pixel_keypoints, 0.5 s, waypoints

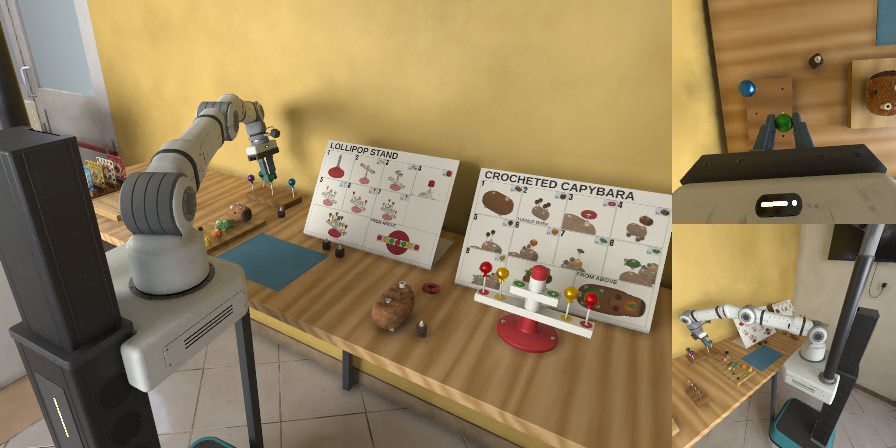R -230 -164 1592, 24 93 26, -55 36 -76, 24. Base. Camera 631, -1 -91 -43

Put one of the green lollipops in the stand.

R435356438447408435443410445 B500500500
